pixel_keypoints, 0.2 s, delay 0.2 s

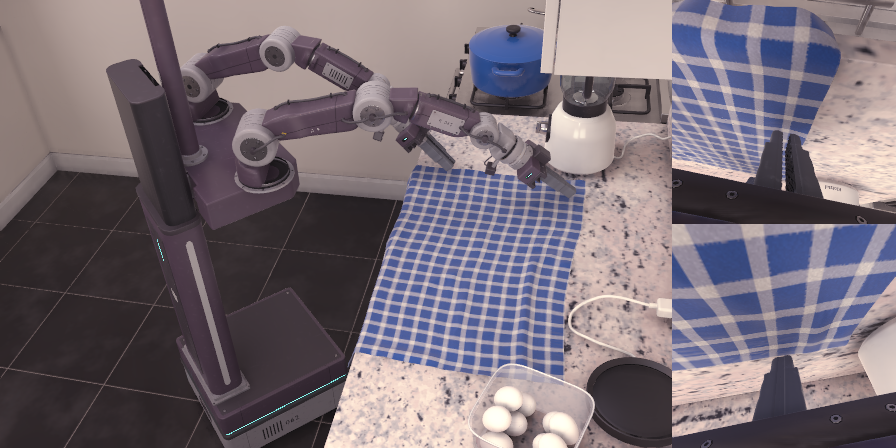R 546 -78 1786, 82 50 28, 13 -63 77, 0. L 281 -152 1911, 72 67 20, 37 -61 70, 7. Camera 1139, -10 -78 -62

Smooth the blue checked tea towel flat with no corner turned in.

R685433461723482460724473460 L570334488603379497597395488
